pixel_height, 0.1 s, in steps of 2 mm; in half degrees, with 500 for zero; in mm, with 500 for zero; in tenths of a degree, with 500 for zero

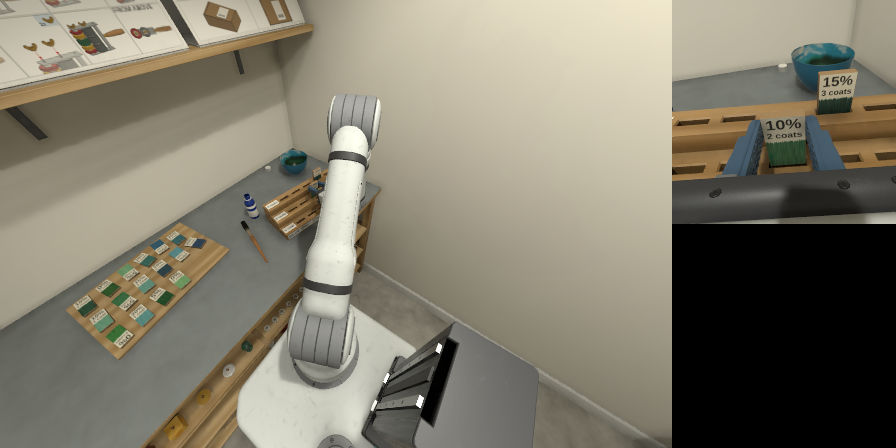R -87 612 722, -67 26 69, 72 0 69, 39. Base. Camera 1574, 0 76 65, 100 0 0

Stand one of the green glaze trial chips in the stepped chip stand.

R315187478500500500462 B500500500
